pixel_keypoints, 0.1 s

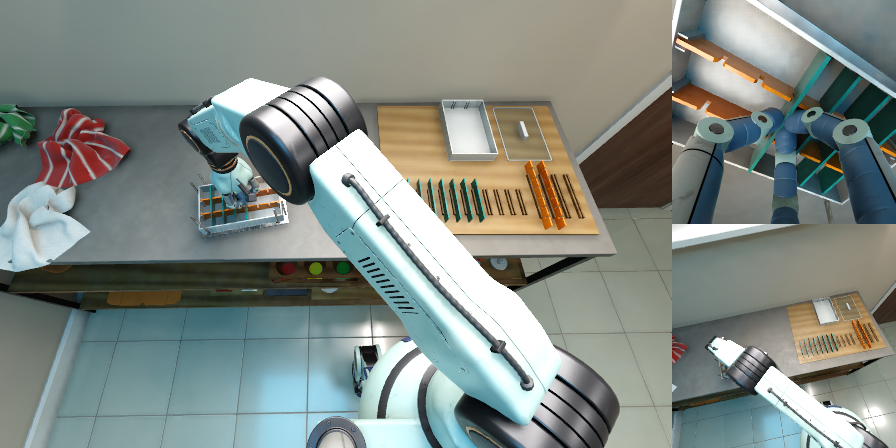R -243 -67 802, 1 44 90, -98 18 -8, 0, tips 0 -9 146, 6 5 144, -5 5 145. Base. Camera 739, 0 -43 -90

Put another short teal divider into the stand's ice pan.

R393421503413460503403463502t500497499i501500500m497501499 B500500500
